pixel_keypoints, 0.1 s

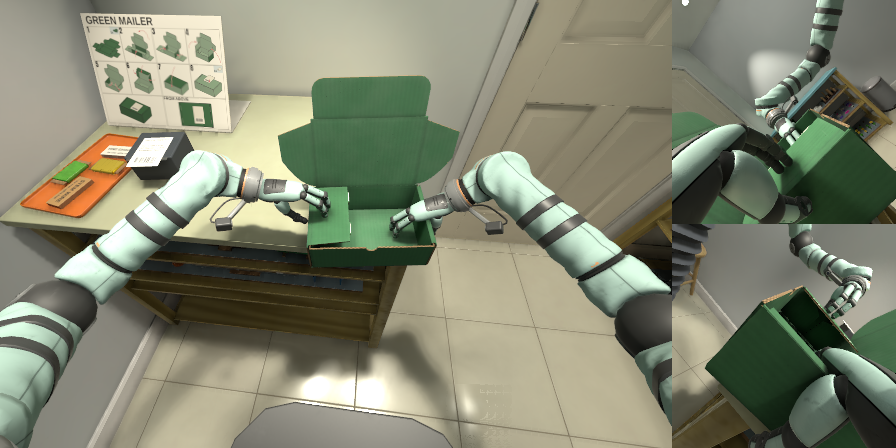R 166 22 612, -12 60 79, -99 -9 -8, 58, tips 12 4 104, 17 75 105, 3 75 105. L -46 -17 558, 52 51 68, -85 33 41, 36, tips 13 -16 104, 18 -64 105, 4 -66 105. Base. Head 7 43. Camera 1329, -2 -61 -79

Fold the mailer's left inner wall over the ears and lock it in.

R592465522592521516555517520t500500500i500499500m499503503 L447430508468494510490485523t500500500i500500500m500505500 B500500500
